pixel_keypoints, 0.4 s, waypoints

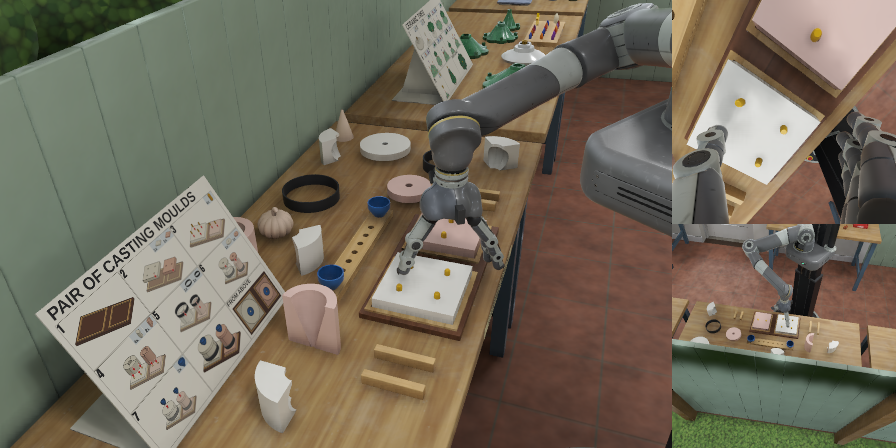R 221 68 1197, 7 84 54, 99 -14 9, 150, tips 0 -89 177, 30 92 177, 0 84 180, -30 93 177. Base. Camera 1619, -7 -84 -54

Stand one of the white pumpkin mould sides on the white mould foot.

R608464498569556489641528506t500509498i500486500m500493498r500485501 B500500500
